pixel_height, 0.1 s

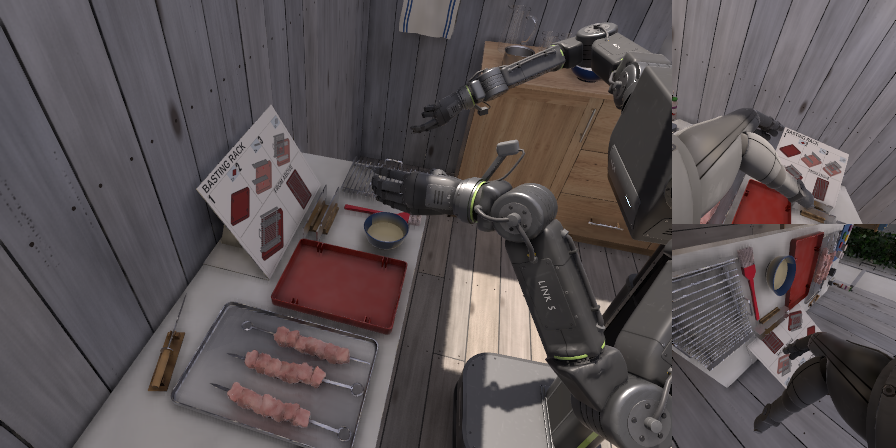R 257 608 1113, -69 42 58, -51 28 -81, 81, tips 13 -11 103, 20 89 104, 5 90 105, -8 33 56, -18 33 50. L 121 411 569, -21 38 90, 98 10 19, 81, tips 13 10 103, 18 -89 104, 3 -89 105, -11 -90 102, -24 -88 86. Base. Camera 858, 1 68 74, 100 -1 0

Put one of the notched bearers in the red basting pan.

R422128221436544484500t500500500r500500500l500499501 L405173447500500500500
